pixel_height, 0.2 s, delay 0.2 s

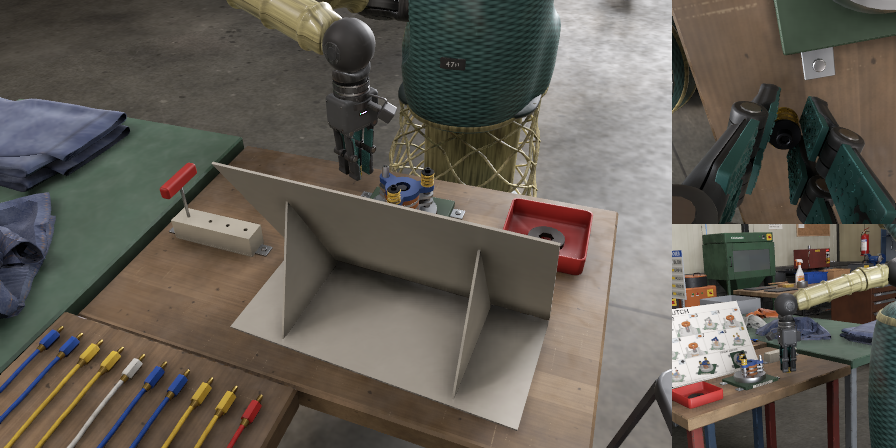R -4 611 947, 0 100 0, -77 0 -64, 18. Camera 658, -4 62 78, 100 7 0

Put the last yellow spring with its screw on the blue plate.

R360148093500428501482
